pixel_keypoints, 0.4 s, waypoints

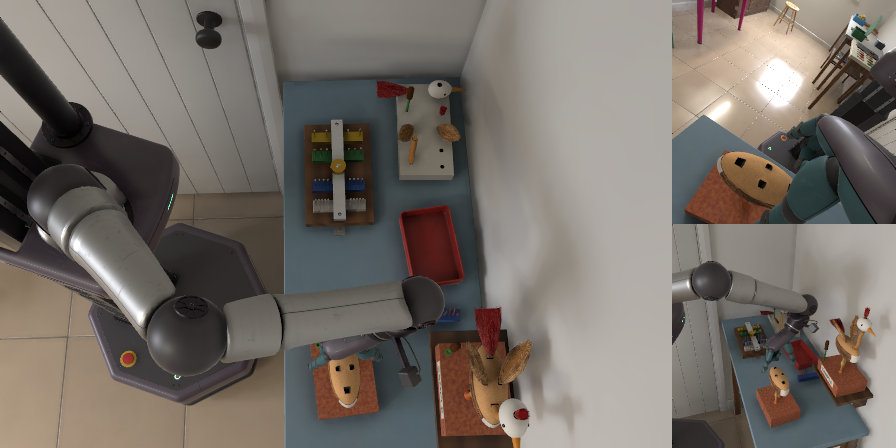R 15 241 1144, 1 47 88, -99 11 -5, 72, tips 15 -12 123, 16 106 124, 6 44 76, -10 40 66, -21 39 59. Base. Camera 2178, 0 -31 -95

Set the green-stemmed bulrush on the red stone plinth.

R507641510529670508492683509t500517501i499487501m500500499r500500500l500500500 B500500500
